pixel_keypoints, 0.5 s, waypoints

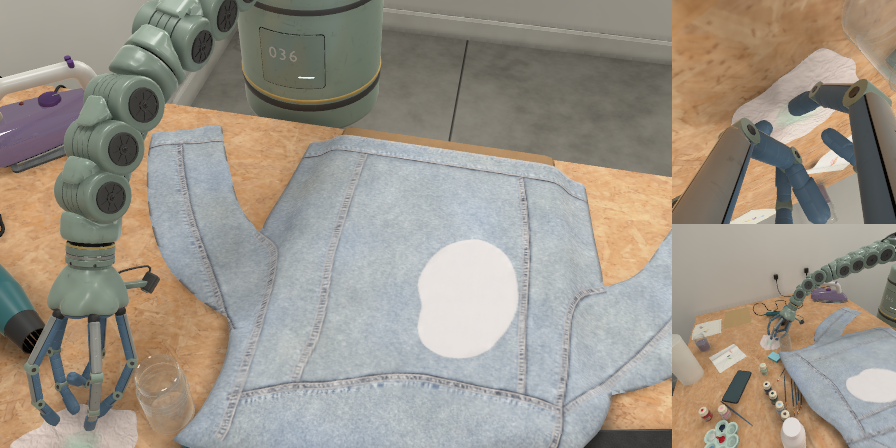R -331 243 902, -10 98 16, -12 15 -98, 64, tips 0 35 129, 15 -5 192, 23 32 191, -23 32 191, -15 -5 192. Camera 1603, 0 -68 -73

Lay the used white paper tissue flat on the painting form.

R253654508263765505235802511t500498498i500500500m500500500r499501501l500500500
